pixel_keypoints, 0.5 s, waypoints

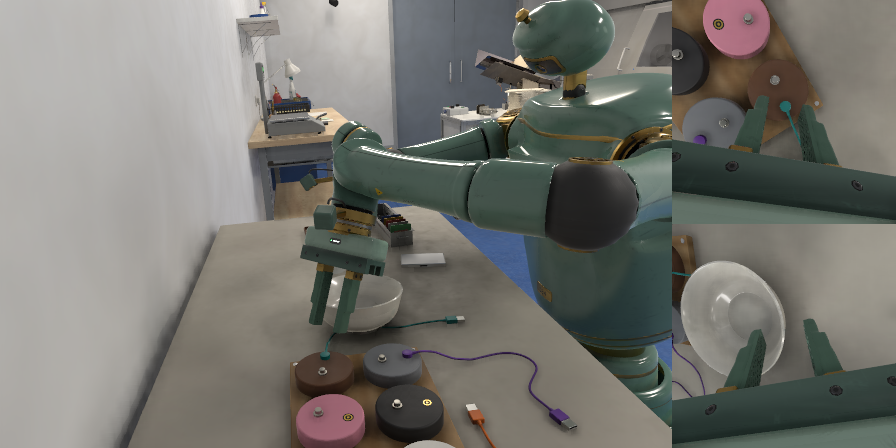R 21 63 881, -9 99 -7, -32 4 95, 40. L -10 131 664, -21 98 -5, -79 -14 60, 32. Camera 419, -8 -95 -31

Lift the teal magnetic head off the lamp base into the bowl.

R516453500516551500505550500 L499513506472636504502648508
